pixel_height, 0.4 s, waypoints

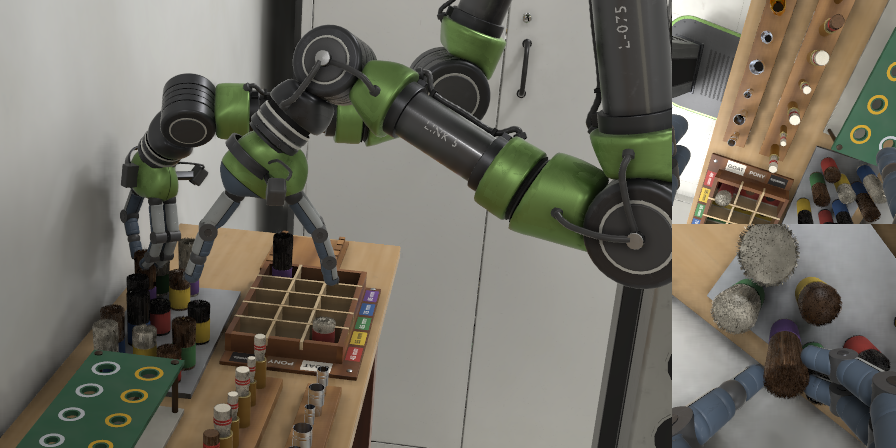R -243 584 1381, -9 99 -8, 66 0 -75, 24, tips 0 -21 146, 12 20 147, -12 20 147. L -57 453 1043, 0 100 0, -99 0 -13, 126, tips 0 75 145, 12 -74 147, -12 -74 147. Base. Camera 675, 2 36 93, 100 -5 0

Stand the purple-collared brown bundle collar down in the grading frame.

R144252091500500500483t500510496i500494498m500493498 L261268223500500500500
